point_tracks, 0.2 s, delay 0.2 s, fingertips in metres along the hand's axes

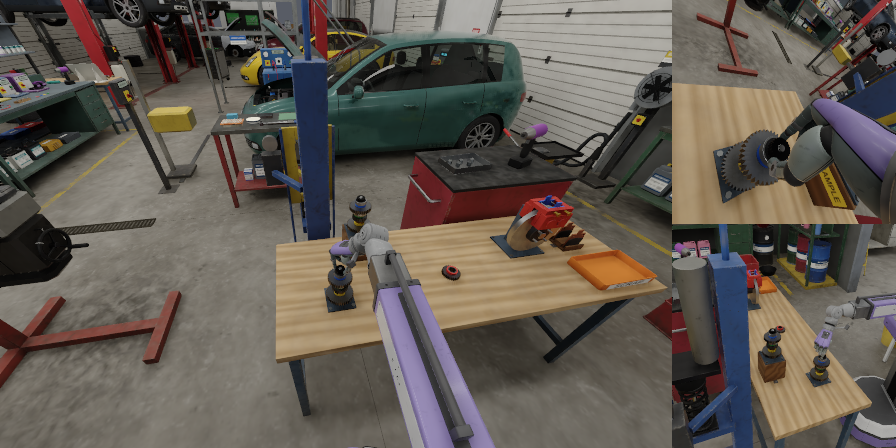R 13 155 884, 1 78 63, -78 -39 49, 15, tips 15 23 122, 15 70 123, 6 37 87, -9 31 78, -18 32 70. Camera 861, 0 -78 -63
0: (338.8, 242.2, 0.808)
1: (342.8, 269.5, 0.875)
2: (334.9, 264.7, 0.893)
3 thumb: (0.015, 0.023, 0.122)
4 index: (0.015, 0.070, 0.123)
5 middle: (0.006, 0.037, 0.087)
6 ring: (-0.009, 0.031, 0.078)
7 little: (-0.018, 0.032, 0.070)

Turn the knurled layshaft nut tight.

0: (339.3, 241.8, 0.809)
1: (341.5, 267.5, 0.882)
2: (336.2, 265.9, 0.888)
3 thumb: (0.016, 0.034, 0.119)
4 index: (0.017, 0.058, 0.121)
5 middle: (0.006, 0.035, 0.084)
6 ring: (-0.009, 0.031, 0.075)
7 little: (-0.018, 0.032, 0.068)
